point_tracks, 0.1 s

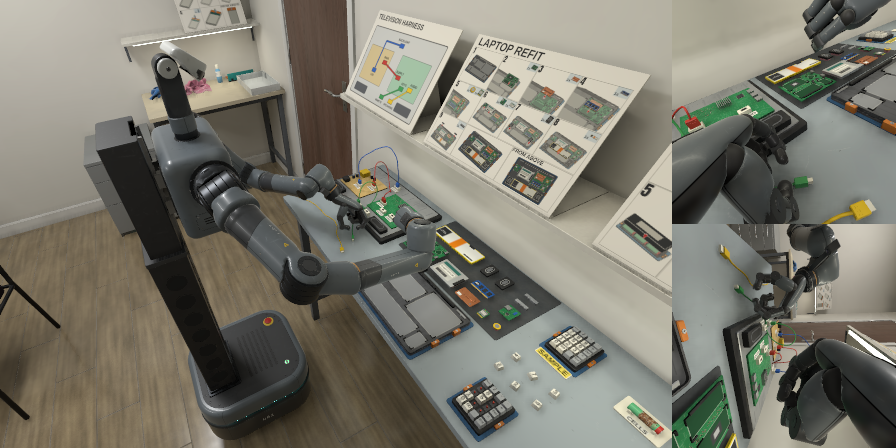R 246 3 1203, 53 11 84, -66 -57 49, 0, tips 13 47 105, 24 46 107, 6 44 75, -13 40 67. L 60 21 1339, 7 97 22, -98 10 -15, 8, tips 17 -29 108, 25 -64 109, 6 -44 74, -13 -40 67. Base. Camera 877, -6 -78 -62
0: (397.9, 219.5, 1.102)
1: (415.0, 225.7, 1.198)
2: (410.2, 222.1, 1.208)
3: (0.013, 0.047, 0.105)
4: (0.024, 0.046, 0.107)
5: (0.006, 0.044, 0.075)
6: (-0.013, 0.040, 0.067)
10: (350.1, 195.2, 1.313)
11: (348.2, 229.3, 1.337)
12: (356.0, 228.4, 1.341)
13: (0.017, -0.029, 0.108)
14: (0.025, -0.064, 0.109)
15: (0.006, -0.044, 0.074)
16: (-0.013, -0.040, 0.067)
base: (0.000, 0.000, 0.000)

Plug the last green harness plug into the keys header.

3: (0.017, 0.042, 0.107)
4: (0.024, 0.050, 0.108)
5: (0.006, 0.044, 0.074)
10: (349.6, 202.5, 1.304)
11: (347.8, 236.1, 1.336)
12: (355.7, 235.1, 1.340)
14: (0.026, -0.063, 0.109)
